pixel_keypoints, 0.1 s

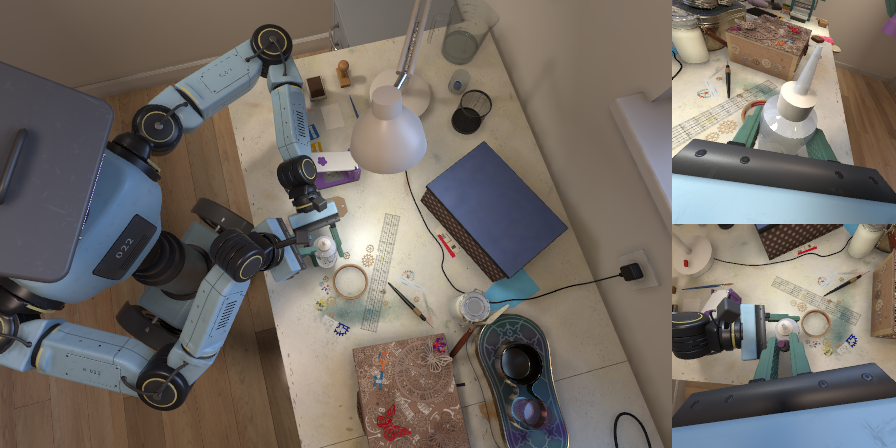R -59 44 899, 50 -4 86, 46 85 -23, 16. L -20 77 1021, 33 93 17, -93 35 -9, 53. Camera 1099, 0 -27 -96

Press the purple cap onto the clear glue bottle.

R447530506479516503483529507 L474476502477554503504540503
